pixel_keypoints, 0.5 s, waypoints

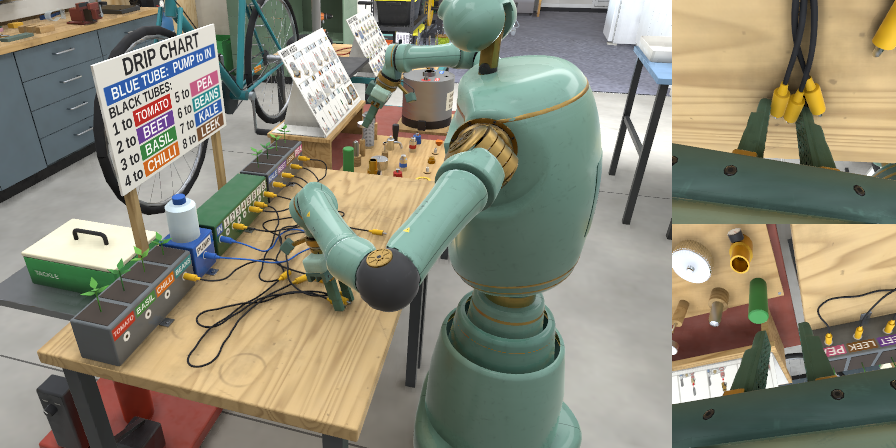R 96 -309 1637, -39 74 55, -30 47 -83, 30. L 15 154 1104, 28 90 33, 54 -43 73, 27. Base. Camera 692, -2 -87 -49

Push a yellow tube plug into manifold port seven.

R548293500 L490533500511604498501620502 B500500500
